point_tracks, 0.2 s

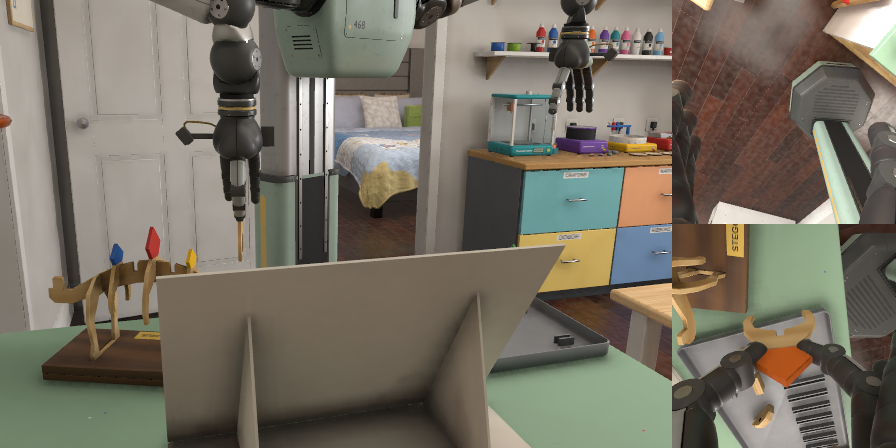R -156 -27 971, -1 96 28, -11 -28 95, 20, tips 0 -21 144, 23 87 141, 0 17 146, -23 78 144. L 535 -273 1382, -2 97 25, -69 17 -71, 126, tips 0 76 145, 23 -74 147, 0 -74 147, -23 -74 147. Base. Camera 439, 1 -97 -25
0: (237.0, 132.5, 0.938)
1: (238.7, 209.6, 0.952)
2: (239.7, 203.4, 0.991)
3: (0.000, -0.021, 0.144)
4: (0.023, 0.087, 0.141)
5: (0.000, 0.017, 0.146)
6: (-0.023, 0.078, 0.144)
10: (572.1, 51.4, 1.352)
11: (552.6, 106.3, 1.330)
12: (578.9, 104.4, 1.433)
13: (0.000, 0.076, 0.145)
14: (0.023, -0.074, 0.147)
15: (0.000, -0.074, 0.147)
16: (-0.023, -0.074, 0.147)
base: (0.000, 0.000, 0.000)

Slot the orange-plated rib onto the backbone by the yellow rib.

0: (216.0, 107.3, 0.910)
1: (218.1, 186.0, 0.932)
2: (220.7, 182.4, 0.956)
3: (0.000, -0.007, 0.139)
4: (0.023, 0.090, 0.140)
5: (0.000, -0.006, 0.136)
10: (572.1, 51.2, 1.352)
11: (552.7, 106.1, 1.330)
12: (578.9, 104.2, 1.433)
